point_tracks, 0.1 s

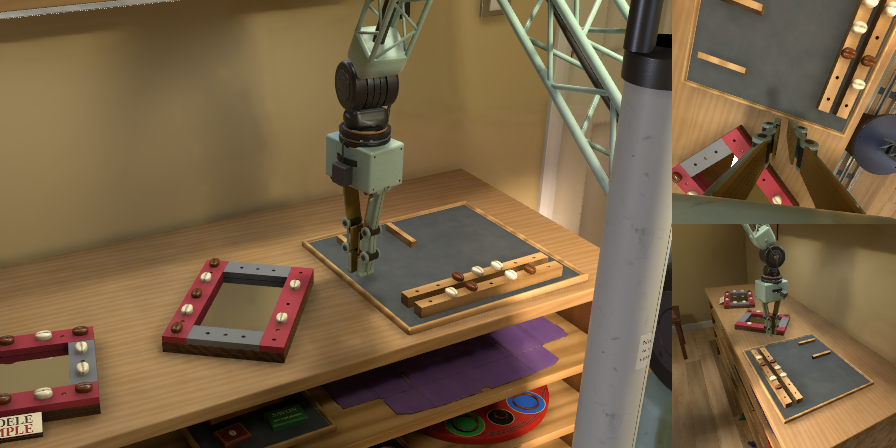R 45 69 1762, -2 90 43, 66 34 -68, 14. Camera 1681, 1 -90 -43
0: (361.6, 200.7, 1.710)
1: (353.4, 257.3, 1.773)
2: (365.8, 263.9, 1.750)

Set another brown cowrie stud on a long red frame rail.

0: (373.0, 200.3, 1.712)
1: (364.2, 257.3, 1.774)
2: (378.8, 262.8, 1.754)
